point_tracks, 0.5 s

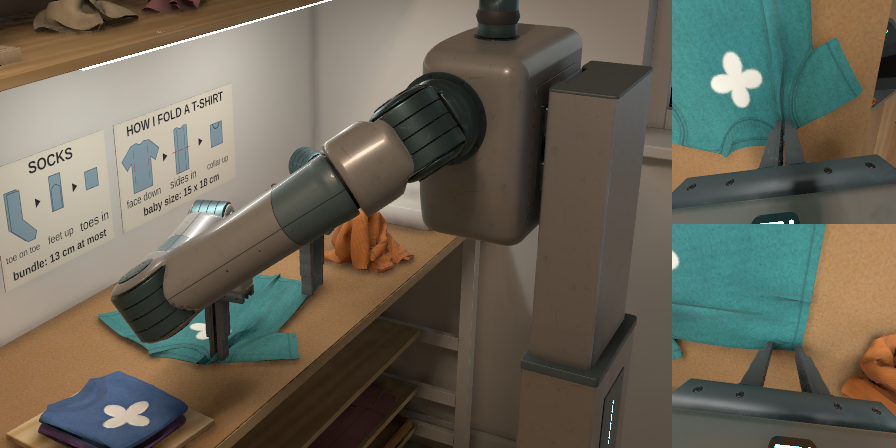R -49 126 2023, 0 93 37, 36 -35 86, 42. L -214 234 1770, 1 93 37, 93 13 -34, 5. Base. Camera 892, -1 -93 -37
0: (310.7, 229.9, 1.979)
1: (305.7, 288.8, 1.997)
2: (317.1, 277.0, 2.050)
10: (215.0, 291.4, 1.725)
11: (224.4, 351.5, 1.766)
12: (212.5, 349.1, 1.774)
base: (0.000, 0.000, 0.000)

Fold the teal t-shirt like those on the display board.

0: (310.7, 231.4, 1.981)
1: (305.7, 290.2, 1.999)
2: (317.0, 278.3, 2.052)
10: (215.1, 293.0, 1.726)
11: (224.9, 353.1, 1.766)
12: (212.2, 350.6, 1.775)
